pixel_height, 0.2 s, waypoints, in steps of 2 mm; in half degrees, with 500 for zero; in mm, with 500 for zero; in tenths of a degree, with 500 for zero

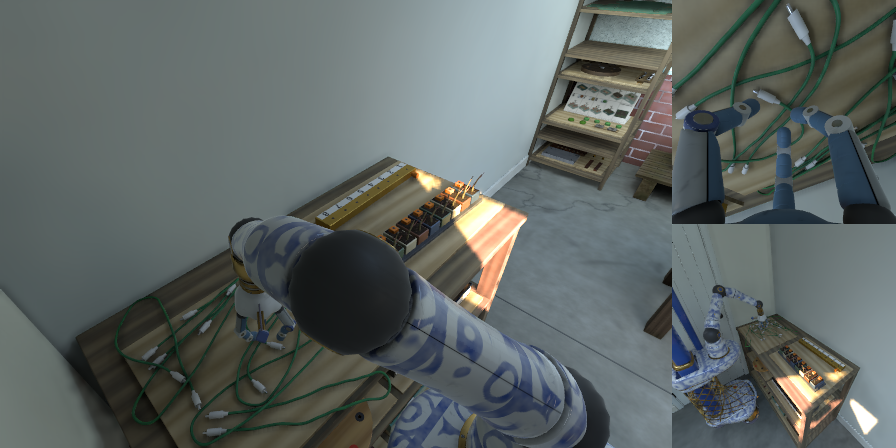R -171 628 442, -10 99 3, -95 -11 28, 34, tips 0 -39 147, 15 9 147, -15 9 147. Base. Camera 1537, -2 63 78, 100 3 0

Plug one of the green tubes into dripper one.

R264331448500500500499t500500501i500500500m500500500 B500500500
